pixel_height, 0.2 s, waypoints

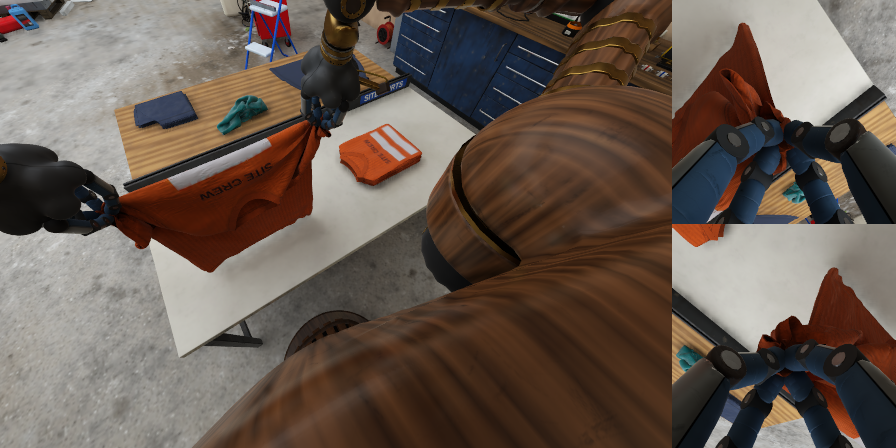R -34 373 525, -19 94 28, -83 0 -56, 4, tips 0 -10 179, 12 0 179, -1 13 179, -15 2 179. L -464 373 236, -19 94 28, -83 0 -56, 7, tips 0 13 180, 12 0 181, 1 -14 181, -14 1 181. Base. Head -34 60. Camera 839, 0 87 49, 100 0 0

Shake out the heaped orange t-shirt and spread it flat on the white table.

R323136410499500499496t500531477i458499464m501458466r543498465 L122226410499500499493t500467476i453500459m499548460r548500460
